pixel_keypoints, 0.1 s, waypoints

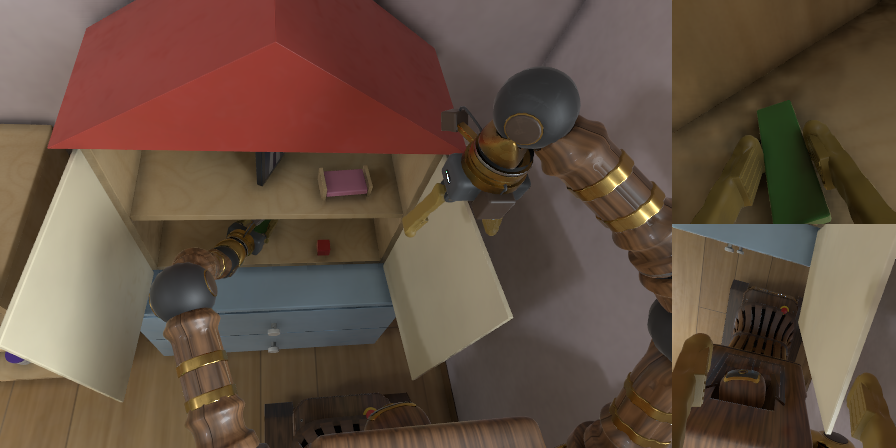R 155 0 560, -13 50 85, 99 -1 16, 100. L -186 -13 1094, 32 -47 83, 90 42 -11, 31. Camera 1500, 13 -50 -85

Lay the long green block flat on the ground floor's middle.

R653416499 L411524516437494515430488512
